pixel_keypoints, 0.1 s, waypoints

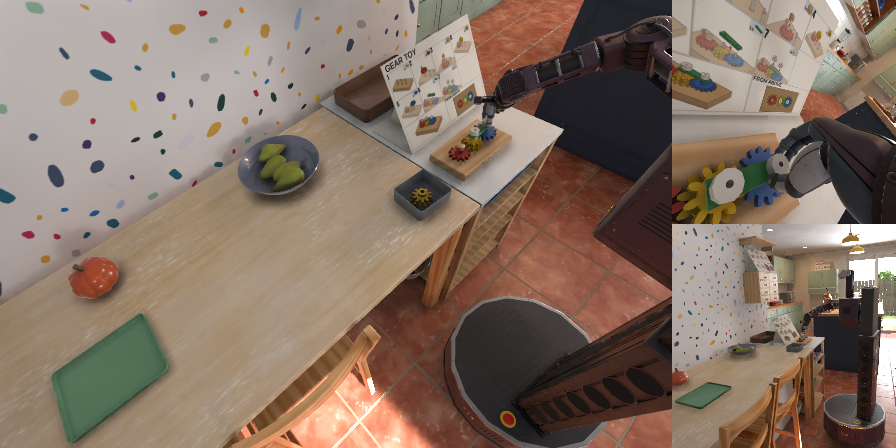R 481 -329 1054, 10 59 80, 18 -80 57, 21, tips 12 22 104, 20 56 105, 5 56 105, -8 35 49, -18 35 44. Base. Camera 809, -11 -58 -81

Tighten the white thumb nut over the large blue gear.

R660292500647347506650340494t503511497i499496499m500496499r500500499l501500500 B500499500
